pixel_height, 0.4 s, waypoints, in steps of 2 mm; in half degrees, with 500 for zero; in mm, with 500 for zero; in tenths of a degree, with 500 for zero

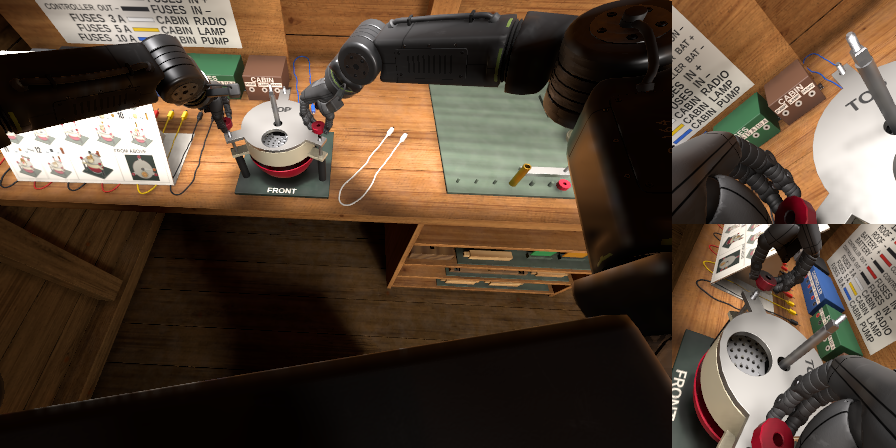R -37 435 490, 2 100 -1, -82 2 57, 22, tips 13 21 104, 21 56 106, 5 55 105, -9 36 47, -19 35 43. L -239 434 501, 1 100 0, 14 -1 -99, 23, tips 13 -20 104, 21 -56 105, 4 -55 105, -9 -36 47, -18 -35 43. Base. Camera 1444, 0 87 50, 100 0 0

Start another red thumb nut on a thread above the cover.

R318126503500501503485t502510498i499492498m500498499r500500500l500500500 L223121505500500500485t501491498i498505499m501503499r500501500l500500500 B500500500
